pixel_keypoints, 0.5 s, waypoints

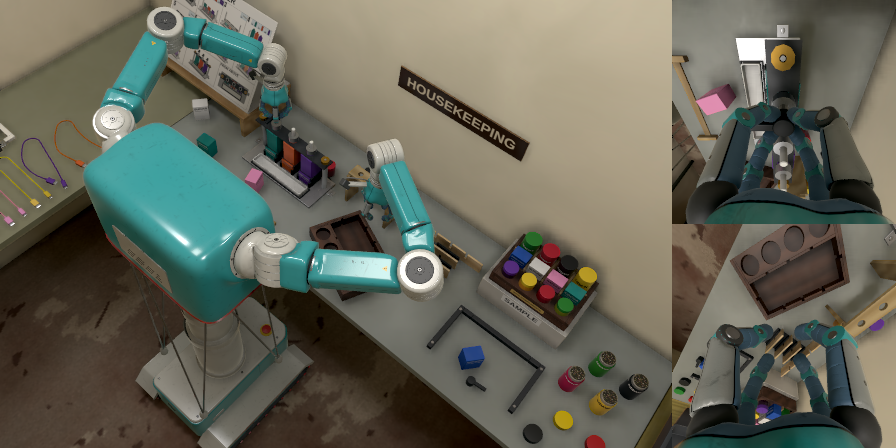R 105 -33 1565, -3 56 83, 73 -55 40, 35, tips 0 -24 123, 24 0 123, 0 24 123, -24 0 123. L -180 -328 1857, -4 55 83, -6 -83 55, 15, tips 0 13 123, 14 0 123, 0 -14 123, -14 0 122. Base. Camera 1545, 4 -56 -83

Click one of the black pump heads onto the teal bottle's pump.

R544436500532489499549469501t500499500i500500500m500500500r500500500 L438301510440340507440348512t501470477i460500462m502541462r537500466 B500500500
